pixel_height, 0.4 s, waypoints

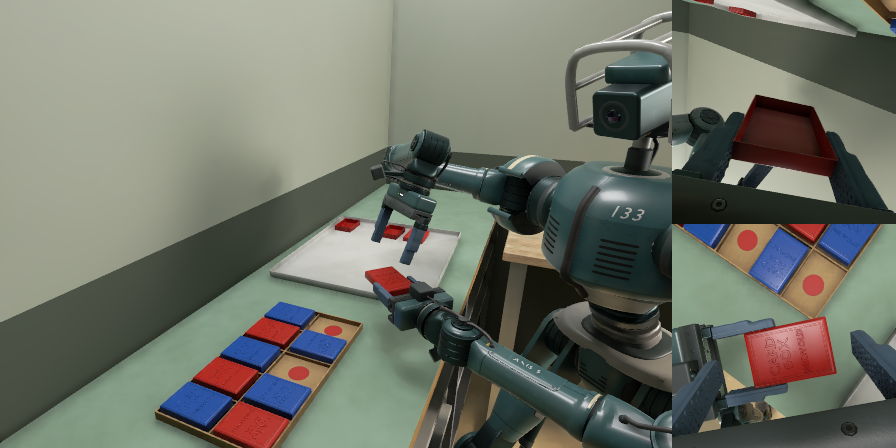R 111 332 785, -34 93 -14, -38 0 92, 110. L 120 410 765, -38 1 93, -93 0 -38, 67. Base. Camera 549, 0 34 94, 100 0 0

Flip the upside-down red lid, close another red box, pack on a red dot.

R390251204500500500501 L394285139500500500489 B500500500
